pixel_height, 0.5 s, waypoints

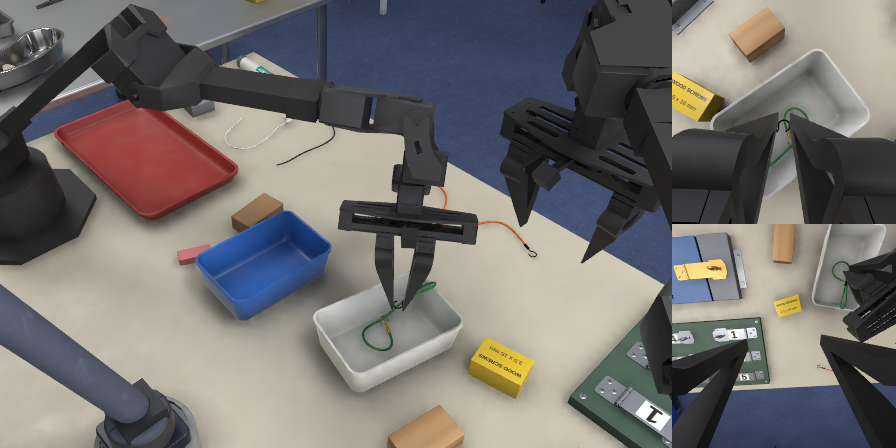R 211 412 449, -2 100 -2, -67 0 74, 66. L 75 557 493, -7 89 -44, -99 -1 15, 10. Camera 635, 0 67 74, 100 -1 0

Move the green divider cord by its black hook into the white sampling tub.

R557230224500500500500 L371352023500502501498
